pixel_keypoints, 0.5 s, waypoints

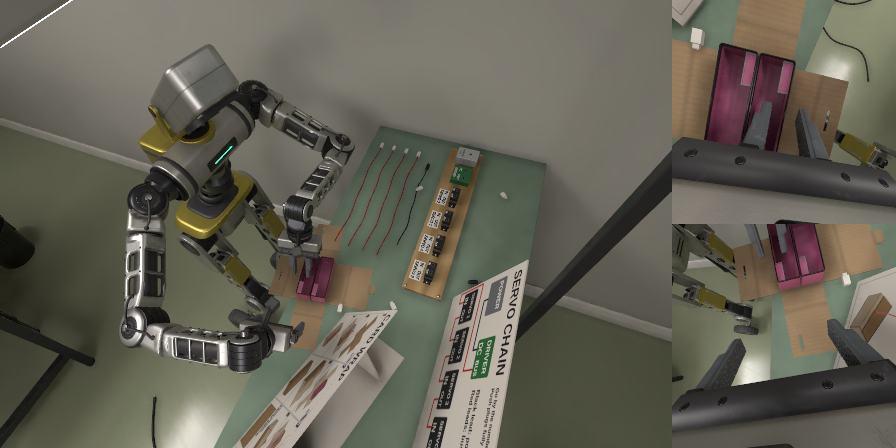R -140 244 945, 17 -3 98, 98 13 -17, 101. L -98 135 1090, -2 83 55, -97 -14 18, 31. Base. Camera 1015, -7 -56 -83

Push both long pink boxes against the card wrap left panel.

R454617584446595573489607575 L471467524463522513480525514 B501500500
